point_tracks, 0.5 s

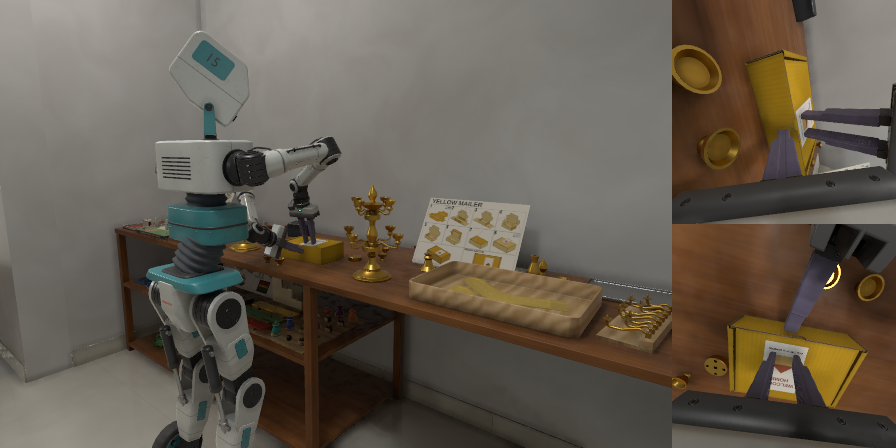R -114 73 1892, 15 91 38, -83 -9 55, 30. L -152 113 1852, 63 30 71, 29 -95 14, 0. Base. Camera 483, 0 -99 -17
0: (303.8, 214.4, 1.846)
1: (313.4, 240.4, 1.878)
2: (304.2, 239.0, 1.906)
10: (278.9, 241.9, 1.767)
11: (300.1, 247.3, 1.854)
12: (298.6, 251.8, 1.851)
base: (0.000, 0.000, 0.000)

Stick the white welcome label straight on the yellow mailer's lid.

0: (302.6, 215.5, 1.838)
1: (311.9, 241.9, 1.868)
2: (302.7, 240.5, 1.896)
10: (279.2, 242.0, 1.768)
11: (300.3, 247.3, 1.855)
12: (298.9, 251.7, 1.852)
